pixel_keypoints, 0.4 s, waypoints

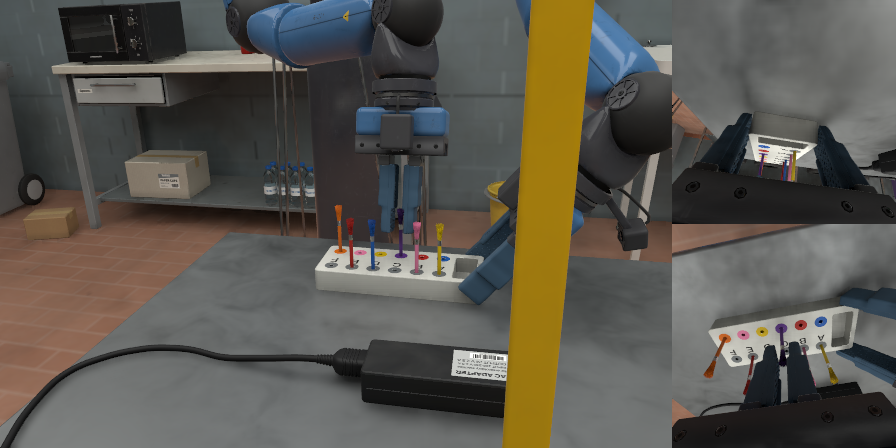R 70 -3 666, -3 99 11, 96 6 -27, 13. L 154 51 649, -58 68 45, -28 36 -89, 70. Camera 312, -5 -93 -36

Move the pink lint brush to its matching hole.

R566282479 L723453500638593510643548491
